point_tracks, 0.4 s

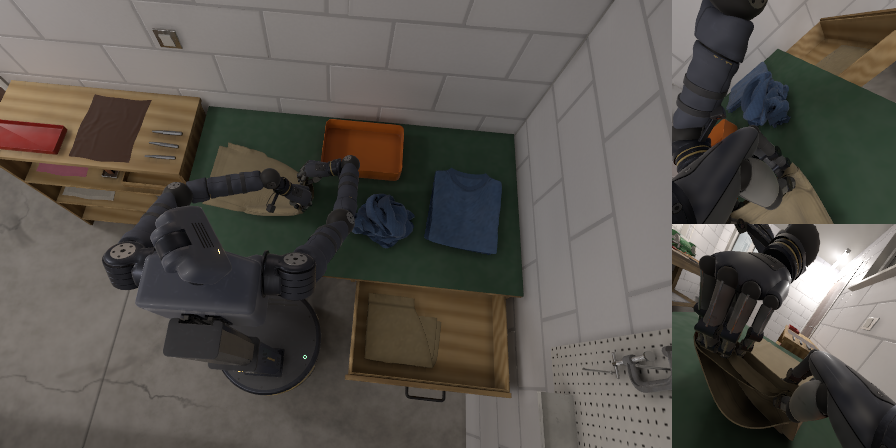R -134 -167 1663, -51 39 76, -86 -27 -44, 0, tips 16 39 125, 22 52 126, 7 51 125, -13 47 122, -28 48 109. L -130 -59 1591, -1 37 93, -99 -13 4, 0, tips 14 -32 123, 21 -46 124, 4 -46 124, -13 -47 122, -28 -49 109. Base. Camera 2361, 0 -36 -93
0: (316.2, 167.5, 1.571)
1: (304.3, 182.8, 1.668)
2: (300.0, 181.3, 1.659)
3: (0.016, 0.039, 0.125)
4: (0.022, 0.052, 0.126)
5: (0.007, 0.051, 0.125)
6: (-0.013, 0.047, 0.122)
7: (-0.028, 0.048, 0.109)
10: (299.5, 194.5, 1.480)
11: (299.2, 207.5, 1.592)
12: (304.2, 208.1, 1.591)
13: (0.014, -0.032, 0.123)
14: (0.021, -0.046, 0.124)
15: (0.004, -0.046, 0.124)
16: (-0.013, -0.047, 0.122)
17: (-0.028, -0.049, 0.109)
base: (0.000, 0.000, 0.000)

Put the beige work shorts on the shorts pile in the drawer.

0: (314.8, 165.9, 1.560)
1: (303.8, 181.5, 1.658)
2: (299.3, 180.1, 1.649)
3: (0.022, 0.084, 0.097)
4: (0.019, 0.025, 0.112)
5: (0.005, 0.038, 0.118)
6: (-0.013, 0.048, 0.122)
7: (-0.028, 0.049, 0.109)
10: (298.6, 193.6, 1.471)
11: (298.3, 206.7, 1.583)
12: (303.4, 207.3, 1.583)
13: (0.021, -0.073, 0.102)
14: (0.018, -0.024, 0.112)
15: (0.006, -0.035, 0.118)
16: (-0.013, -0.048, 0.122)
